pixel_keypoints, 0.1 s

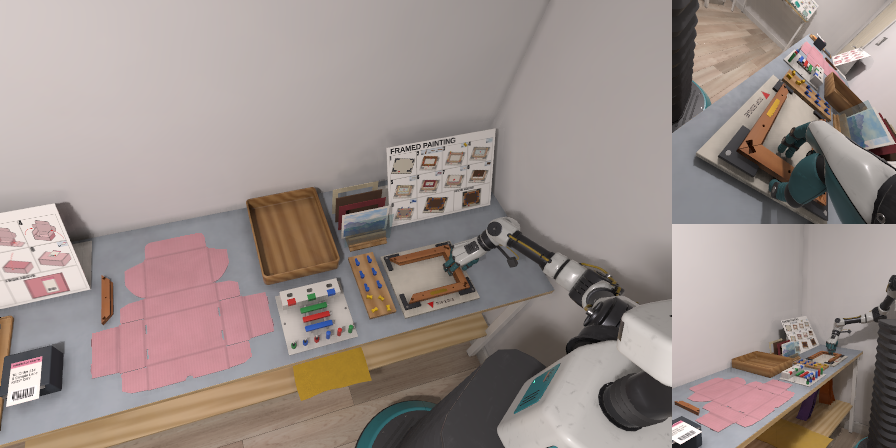R 415 156 1461, -9 55 83, -96 19 -22, 41, tips 14 19 124, 23 74 125, 6 75 125, -10 40 62, -21 40 57. Base. Camera 1292, 6 -57 -82

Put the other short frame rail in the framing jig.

R632540500630563501611569500t500500500i500500500m500500500r500500501l500500501 B500500500
